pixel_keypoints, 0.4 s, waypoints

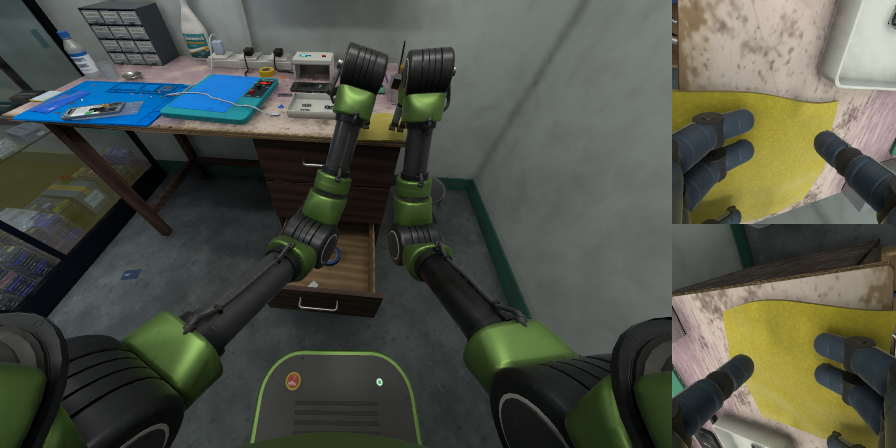R 176 -306 637, -1 16 99, -21 97 -16, 40, tips 0 -29 146, 12 28 147, -12 28 147. L 72 -314 643, 11 16 98, -4 -98 17, 40, tips 0 29 145, 12 -28 146, -12 -28 147. Base. Head 1 52. Camera 995, 0 -62 -79

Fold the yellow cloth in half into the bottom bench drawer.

R579308445566323447561360469t500500500i500500500m500500500 L524304446524322449525355468t500500500i500500501m500499500 B500500500 E500500
